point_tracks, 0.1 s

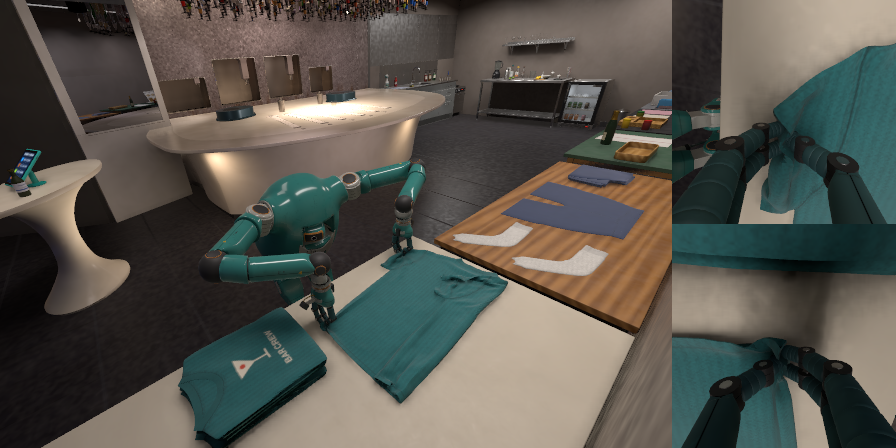R -36 324 1015, 6 87 48, -69 -31 65, 0, tips 0 -8 146, 12 5 147, -12 5 147. L 289 123 1332, 7 87 49, 72 30 -63, 0, tips 0 8 146, 12 -6 147, -12 -6 147. Base. Camera 788, -6 -87 -48
0: (321.3, 292.4, 0.957)
1: (326.2, 321.3, 1.008)
2: (322.2, 318.2, 1.022)
3: (0.000, -0.008, 0.146)
4: (0.012, 0.005, 0.147)
5: (-0.012, 0.005, 0.147)
10: (401.9, 227.4, 1.274)
11: (402.8, 251.8, 1.326)
12: (398.9, 250.2, 1.339)
13: (0.000, 0.008, 0.146)
14: (0.012, -0.006, 0.147)
15: (-0.012, -0.006, 0.147)
base: (0.000, 0.000, 0.000)

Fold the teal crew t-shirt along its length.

0: (321.5, 292.2, 0.956)
1: (326.4, 321.1, 1.008)
2: (322.4, 318.0, 1.021)
3: (0.000, 0.020, 0.128)
4: (0.012, -0.017, 0.135)
5: (-0.012, -0.018, 0.135)
10: (402.2, 227.0, 1.272)
11: (403.0, 251.5, 1.324)
12: (399.1, 249.9, 1.337)
13: (0.000, -0.021, 0.128)
14: (0.012, 0.017, 0.135)
15: (-0.012, 0.017, 0.134)
